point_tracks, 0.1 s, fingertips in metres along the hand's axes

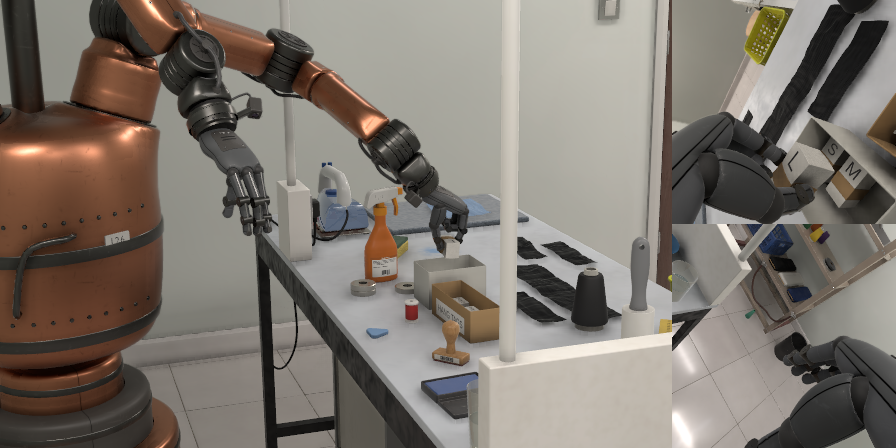R -115 -7 1425, 3 97 26, 53 20 -83, 81, tips 13 -10 103, 18 89 104, 3 90 105, -11 90 102. L 199 35 1990, -2 91 41, -97 8 -24, 6, tips 13 -26 105, 13 -52 106, 5 -36 59, -8 -35 53. Camera 656, -3 -97 -26
0: (239.5, 123.8, 1.394)
1: (226.6, 209.5, 1.466)
2: (263.0, 225.2, 1.383)
3 thumb: (0.013, -0.010, 0.103)
4 index: (0.018, 0.089, 0.104)
5 middle: (0.003, 0.090, 0.105)
6 ring: (-0.011, 0.090, 0.102)
10: (451.6, 179.9, 1.941)
11: (440.2, 243.2, 1.987)
12: (454.0, 241.9, 1.993)
13 thumb: (0.013, -0.026, 0.105)
14 index: (0.013, -0.052, 0.106)
15 middle: (0.005, -0.036, 0.059)
16 ring: (-0.008, -0.035, 0.053)

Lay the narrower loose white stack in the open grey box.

0: (239.2, 123.8, 1.394)
1: (226.3, 209.4, 1.466)
2: (262.8, 225.1, 1.384)
10: (454.4, 182.9, 1.944)
11: (444.2, 246.2, 1.990)
12: (456.0, 244.9, 1.996)
13 thumb: (0.013, -0.028, 0.104)
14 index: (0.013, -0.050, 0.105)
15 middle: (0.005, -0.037, 0.060)
16 ring: (-0.008, -0.034, 0.053)
